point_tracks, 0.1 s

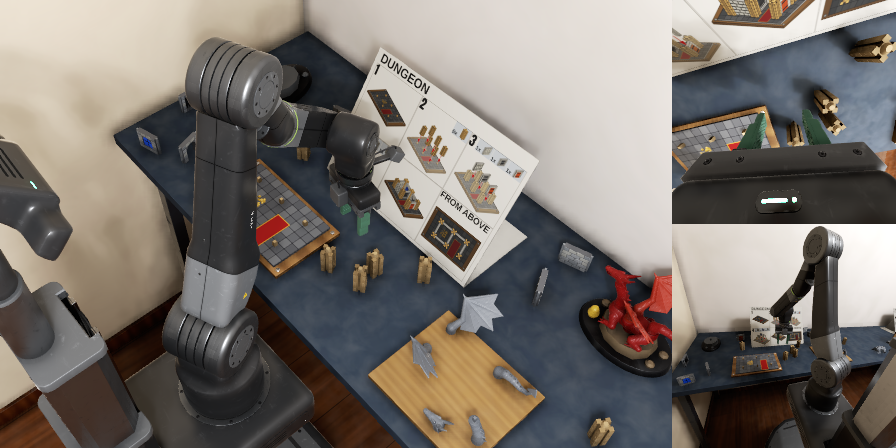R 36 -11 1503, 1 62 79, 52 67 -53, 52. Base. Camera 1271, -1 -62 -79
0: (353.6, 177.1, 1.408)
1: (343.6, 205.6, 1.522)
2: (363.0, 229.8, 1.483)
base: (0.000, 0.000, 0.000)

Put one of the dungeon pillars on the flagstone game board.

0: (364.8, 193.3, 1.394)
1: (353.8, 220.9, 1.507)
2: (373.8, 245.7, 1.469)
